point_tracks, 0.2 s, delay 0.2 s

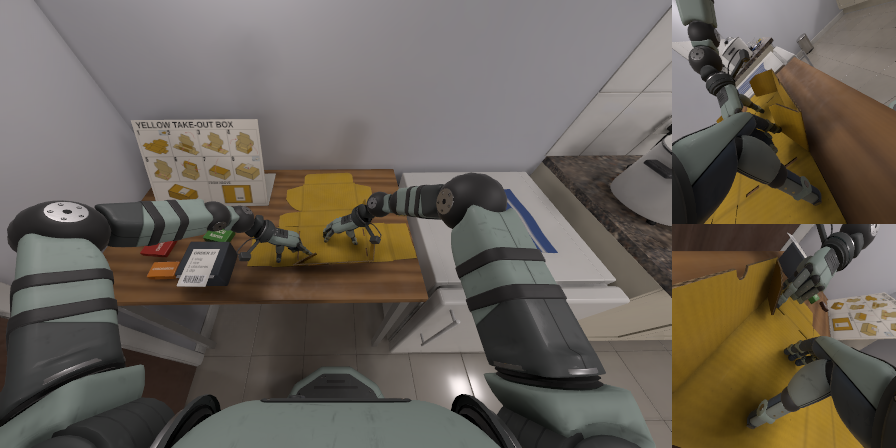R 16 56 748, -4 63 78, -99 -11 4, 81, tips 13 -10 103, 18 89 104, 4 89 105, -11 90 102. L -128 102 691, 13 70 70, -98 19 -1, 61, tips 13 11 103, 12 -90 103, 5 -37 62, -9 -33 56. Base. Head 0 52. Camera 634, 0 -62 -78
0: (341.9, 216.4, 0.655)
1: (354.8, 241.6, 0.746)
2: (324.8, 238.1, 0.750)
3: (0.013, -0.010, 0.103)
4: (0.018, 0.089, 0.104)
5: (0.004, 0.089, 0.105)
6: (-0.011, 0.090, 0.102)
10: (282.4, 229.4, 0.607)
11: (280.7, 258.4, 0.690)
12: (306.6, 253.4, 0.691)
13: (0.013, 0.011, 0.103)
14: (0.012, -0.090, 0.103)
15: (0.005, -0.037, 0.062)
16: (-0.009, -0.033, 0.056)
base: (0.000, 0.000, 0.000)
head: (-0.001, 0.900)

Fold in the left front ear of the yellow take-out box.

0: (341.1, 218.9, 0.665)
1: (355.1, 243.8, 0.753)
2: (325.5, 240.9, 0.760)
3: (0.012, -0.010, 0.103)
5: (0.001, 0.092, 0.107)
10: (283.1, 231.3, 0.604)
11: (281.2, 260.2, 0.687)
12: (307.5, 255.2, 0.688)
13: (0.013, 0.010, 0.103)
14: (0.012, -0.092, 0.102)
15: (0.006, -0.036, 0.063)
head: (-0.002, 0.897)
